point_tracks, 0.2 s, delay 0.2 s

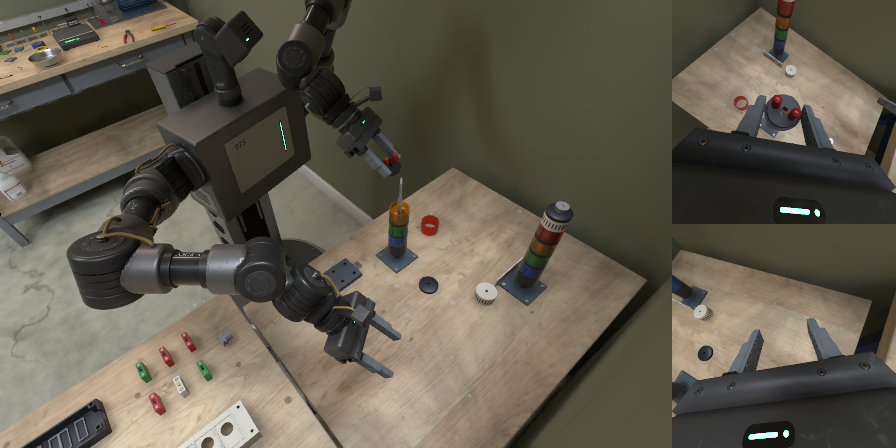R 97 234 694, 75 58 31, -30 72 -62, 62. L 118 -134 845, 70 67 25, -44 68 -58, 49. Base. Camera 862, -8 -67 -73
0: (339.1, 318.5, 0.656)
1: (393.1, 331.7, 0.719)
2: (383.3, 373.8, 0.668)
10: (350.9, 122.8, 0.815)
11: (382.8, 171.9, 0.825)
12: (394.0, 153.5, 0.865)
base: (0.000, 0.000, 0.000)

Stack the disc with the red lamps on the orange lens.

0: (338.9, 318.4, 0.656)
1: (392.9, 331.7, 0.719)
2: (383.2, 373.8, 0.668)
10: (362.9, 128.3, 0.813)
11: (395.1, 176.8, 0.823)
12: (405.2, 159.7, 0.860)
